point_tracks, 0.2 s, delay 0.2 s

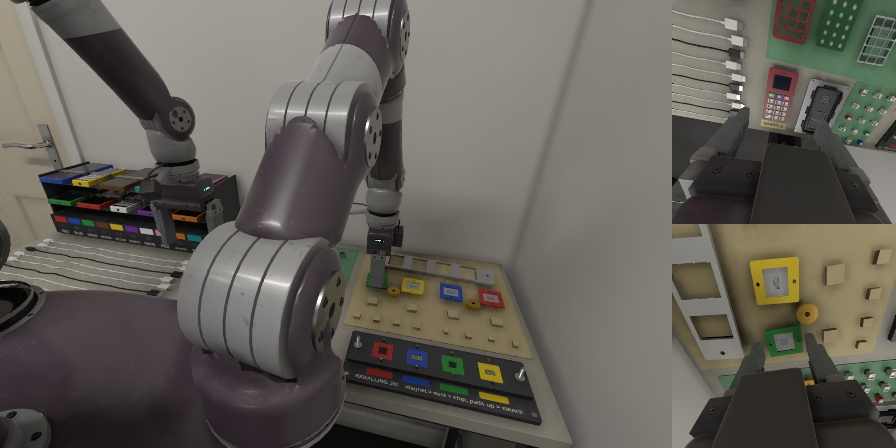R 93 108 711, -1 90 44, -18 43 -88, 59. L -271 31 605, -1 90 43, 98 10 -19, 94. Base. Camera 438, 1 -90 -44
0: (380.4, 223.3, 0.658)
1: (377.7, 261.8, 0.746)
2: (375.2, 281.9, 0.676)
10: (179.6, 178.5, 0.553)
11: (219.5, 242.6, 0.594)
12: (166.2, 235.8, 0.616)
base: (0.000, 0.000, 0.000)

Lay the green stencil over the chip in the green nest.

0: (379.9, 227.2, 0.662)
1: (377.2, 265.1, 0.750)
2: (374.8, 285.4, 0.680)
10: (179.6, 178.5, 0.553)
11: (219.5, 242.6, 0.594)
12: (166.2, 235.7, 0.616)
